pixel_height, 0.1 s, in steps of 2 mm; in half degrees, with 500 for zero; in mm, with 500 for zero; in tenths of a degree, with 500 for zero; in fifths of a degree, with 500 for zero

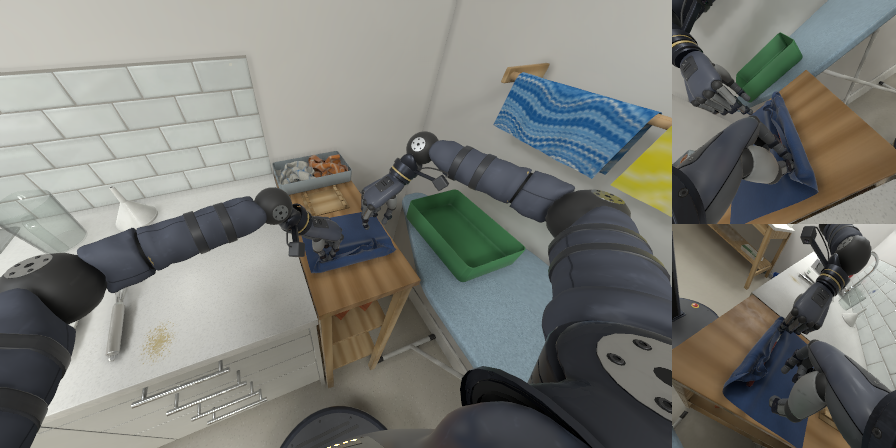R 110 463 455, 0 100 0, -93 0 -37, 23, tips 15 20 124, 15 74 125, 7 43 74, -10 40 66, -21 39 59. L -20 500 370, 0 100 0, -94 0 -35, 0, tips 15 -39 125, 17 -51 125, 6 -45 63, -10 -42 56, -22 -42 51. Base. Head -20 46. Camera 1441, 0 72 70, 100 0 0

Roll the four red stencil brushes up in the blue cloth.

R375222489500500500501t500500500i499500500m500500500r500500500l500500500 L327256469499499499501t505464481i507534480m500501501r500500500l500500500 B500500500
